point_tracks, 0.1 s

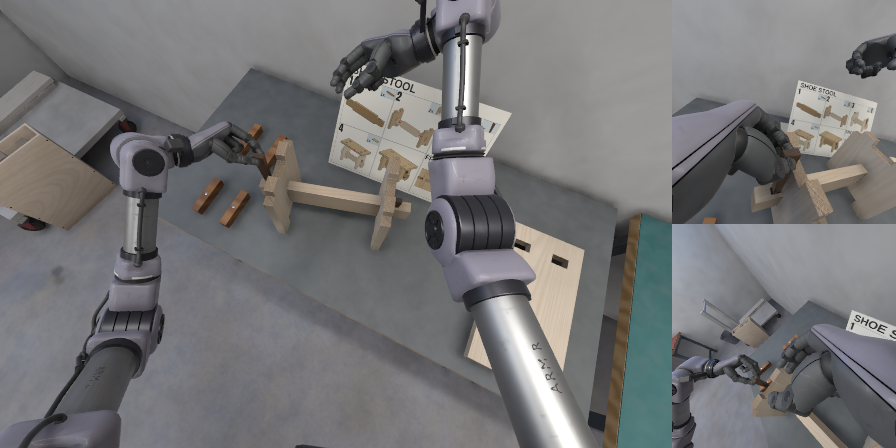R 16 -256 516, -72 66 22, -38 -64 66, 36, tips 15 21 125, 23 72 126, 5 73 126, -11 40 66, -27 38 59. L -183 -154 630, 78 36 52, -19 91 -36, 6, tips 15 -35 124, 21 -56 125, 5 -55 125, -12 -43 55, -28 -40 51. Base. Camera 781, 0 -36 -93
0: (392.4, 33.9, 0.489)
1: (349.7, 90.9, 0.498)
2: (337.6, 81.5, 0.535)
3: (0.015, 0.021, 0.125)
4: (0.023, 0.072, 0.126)
5: (0.005, 0.073, 0.126)
6: (-0.011, 0.040, 0.066)
7: (-0.027, 0.038, 0.059)
10: (201.1, 126.8, 0.568)
11: (253.3, 160.1, 0.625)
12: (256.7, 150.7, 0.634)
13: (0.015, -0.035, 0.124)
14: (0.021, -0.056, 0.125)
15: (0.005, -0.055, 0.125)
16: (-0.012, -0.043, 0.055)
17: (-0.028, -0.040, 0.051)
base: (0.000, 0.000, 0.000)

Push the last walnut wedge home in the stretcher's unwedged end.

0: (392.2, 34.1, 0.490)
1: (349.6, 91.1, 0.498)
2: (337.4, 81.7, 0.535)
5: (0.005, 0.072, 0.126)
10: (205.3, 130.3, 0.576)
11: (256.7, 161.8, 0.635)
12: (259.3, 154.7, 0.642)
13: (0.019, -0.064, 0.110)
14: (0.020, -0.041, 0.118)
15: (0.005, -0.040, 0.116)
